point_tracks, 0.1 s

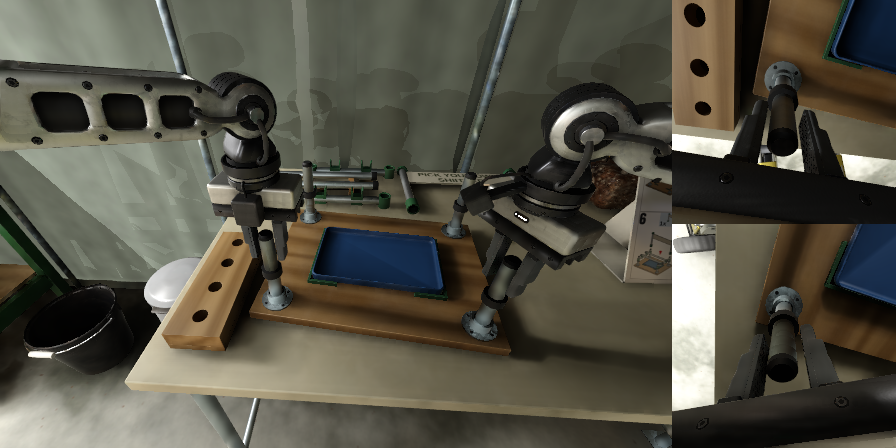R 231 73 385, -1 81 59, -36 -55 75, 31. L -103 39 429, 0 80 60, 99 8 -11, 31. Base. Camera 426, 0 -80 -60
0: (541.1, 202.0, 0.314)
1: (518.3, 289.7, 0.366)
2: (488.2, 263.8, 0.404)
10: (254.2, 178.3, 0.357)
11: (284.1, 250.0, 0.426)
12: (252.0, 247.2, 0.432)
base: (0.000, 0.000, 0.000)

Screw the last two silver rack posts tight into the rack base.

0: (541.3, 202.1, 0.315)
1: (523.0, 285.9, 0.372)
2: (483.5, 267.4, 0.399)
10: (254.4, 178.2, 0.357)
11: (284.5, 245.4, 0.434)
12: (250.8, 251.8, 0.423)
